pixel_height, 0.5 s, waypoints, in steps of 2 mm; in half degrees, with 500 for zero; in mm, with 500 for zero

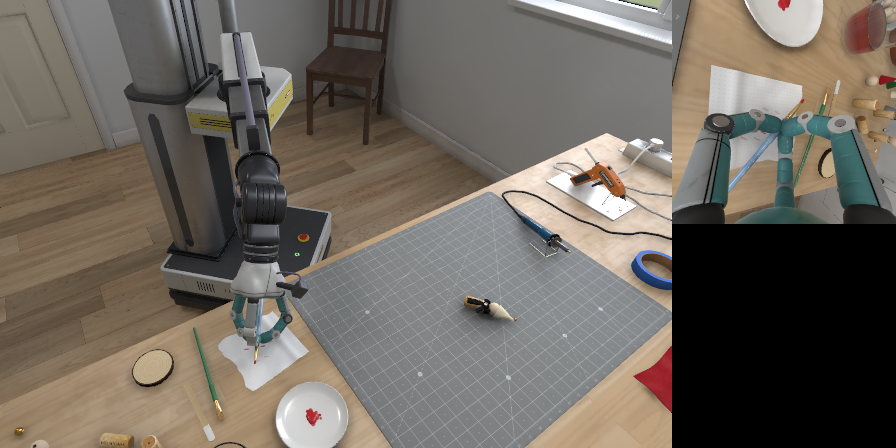R -129 649 416, -5 81 -58, -90 -29 -33, 3, tips 0 -12 133, 5 3 131, -8 7 133. Camera 1437, 1 66 75, 100 -2 0

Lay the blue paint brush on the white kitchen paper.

R257350381500500500497t500504497i498499499m502497498
